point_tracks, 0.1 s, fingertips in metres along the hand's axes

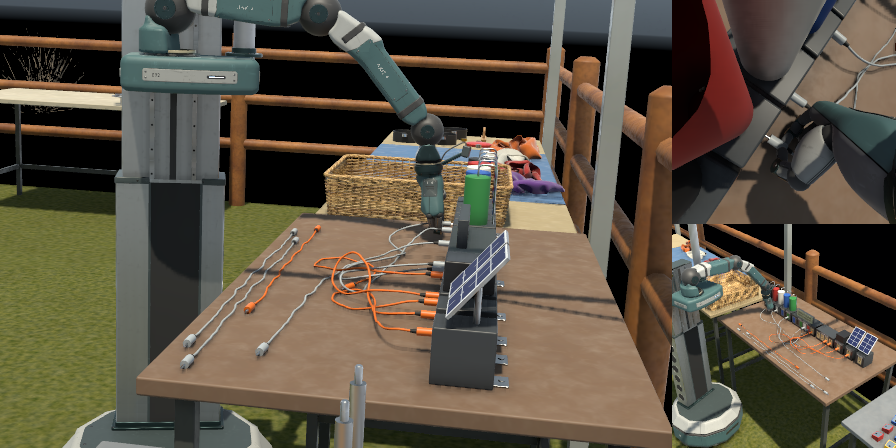R 246 7 2300, 21 66 73, -18 76 -63, 0, tips 18 36 105, 19 56 107, 6 45 63. Base. Camera 498, 4 -98 -21
0: (432.0, 191.3, 2.213)
1: (439.5, 222.6, 2.307)
2: (438.5, 229.1, 2.294)
3 thumb: (0.018, 0.036, 0.105)
4 index: (0.019, 0.056, 0.107)
5 middle: (0.006, 0.045, 0.063)
base: (0.000, 0.000, 0.000)

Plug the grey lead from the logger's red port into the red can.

0: (432.7, 191.2, 2.213)
1: (440.2, 222.5, 2.306)
2: (439.3, 228.9, 2.294)
3 thumb: (0.021, 0.057, 0.092)
4 index: (0.024, 0.036, 0.092)
